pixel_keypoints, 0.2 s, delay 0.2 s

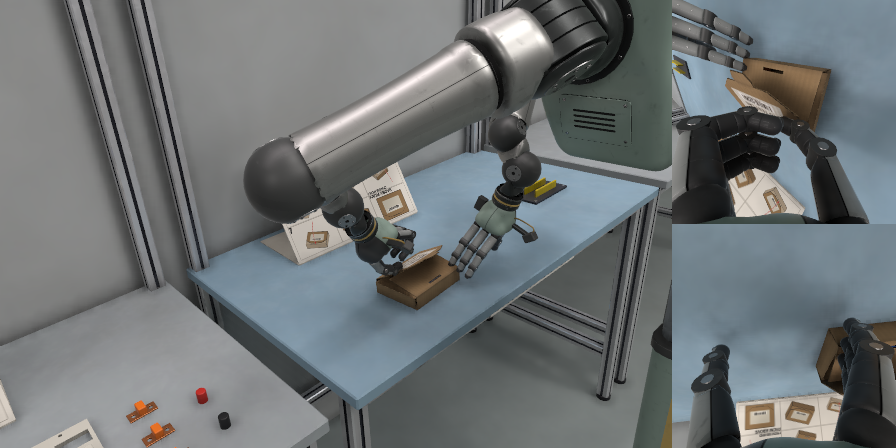R 329 71 1220, -21 79 58, -70 29 -65, 126, tips 0 -75 145, 23 74 147, 0 74 147, -23 74 146. L 129 85 1118, 50 50 71, -50 83 -23, 0, tips 0 0 145, 23 -11 108, 0 -12 109, -23 -11 109. Base. Camera 649, -9 -90 -42

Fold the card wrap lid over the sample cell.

R660484500657530500624562501t500500500i500501500m500500500r500500500 L539533505560584502566568504t500501500i500500500m500499500r500500499 B500500500
